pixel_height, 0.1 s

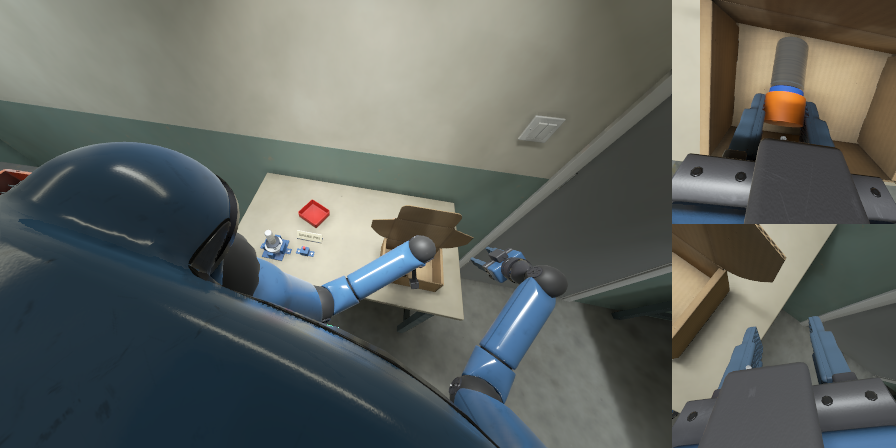R 492 690 319, -1 77 64, 80 -38 46, 50. L 245 767 335, 6 96 26, 97 0 -22, 38. Base. Camera 849, 0 84 55, 100 0 0

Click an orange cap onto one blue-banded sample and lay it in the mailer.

R482256160500500500500 L400263059499500499462 B500500500
